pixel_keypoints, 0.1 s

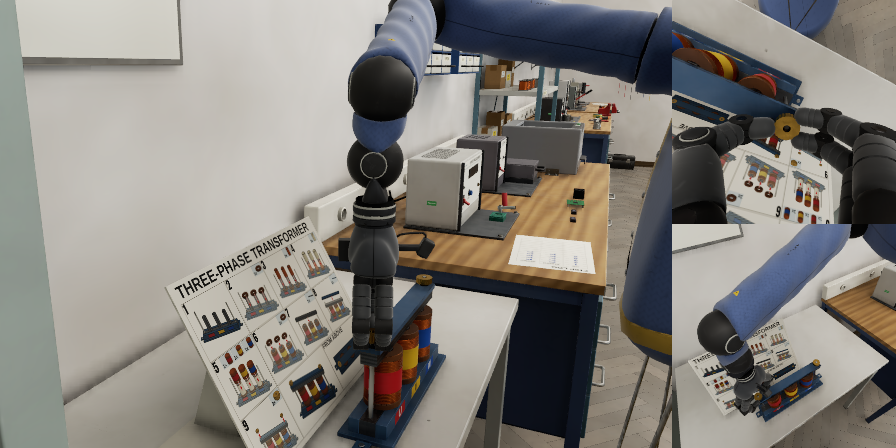R 53 169 883, 0 97 25, -6 25 -97, 18, tips 0 -21 158, 15 21 159, -15 19 158. Base. Camera 551, 1 -97 -26

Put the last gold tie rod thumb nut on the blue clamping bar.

R537554500539666489533675509t500506497i500492497m500495498 B500500500
